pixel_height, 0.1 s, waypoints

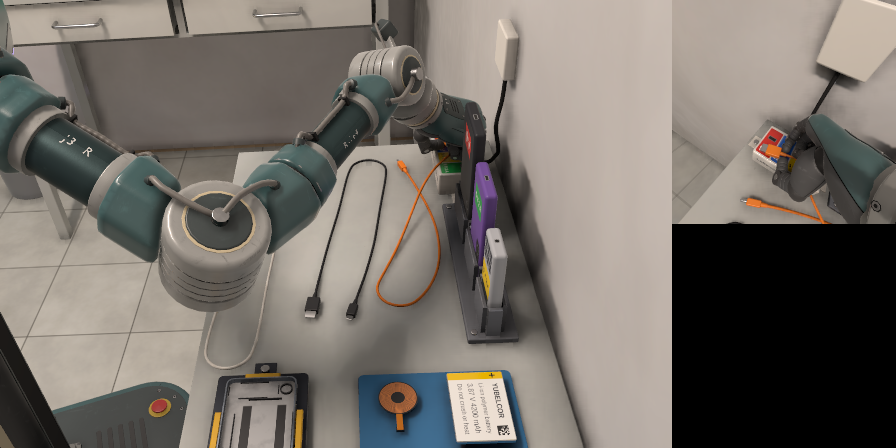R 128 565 859, -6 93 37, 99 0 15, 1, tips 18 34 106, 19 57 108, 7 43 74, -10 40 66, -21 39 60. Base. Camera 597, -4 63 78, 100 6 0

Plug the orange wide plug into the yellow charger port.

R445151029500502500499t500504498i501495498m500500498r500500498l500501498 B499499500
